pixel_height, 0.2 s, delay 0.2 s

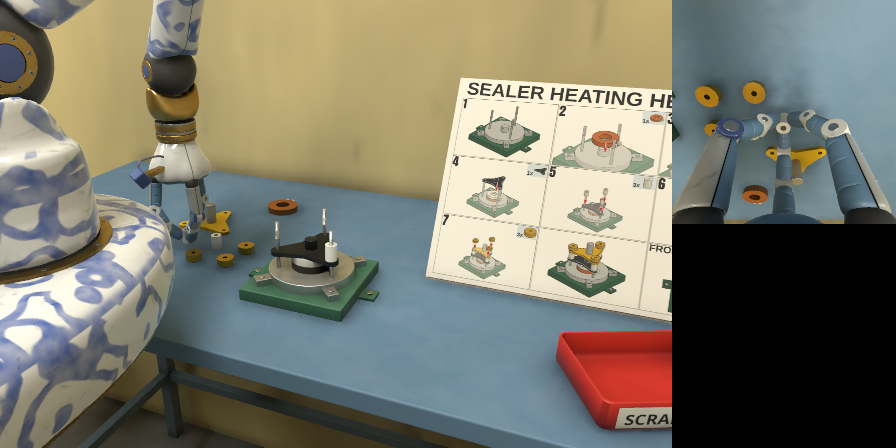R -239 372 848, 0 100 -1, -61 0 79, 10, tips 0 -14 146, 11 6 146, -12 7 146. Base. Camera 404, 0 39 92, 100 0 0

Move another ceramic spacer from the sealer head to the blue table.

R187236020501500500499t500499500i501500500m499500500 B500500500
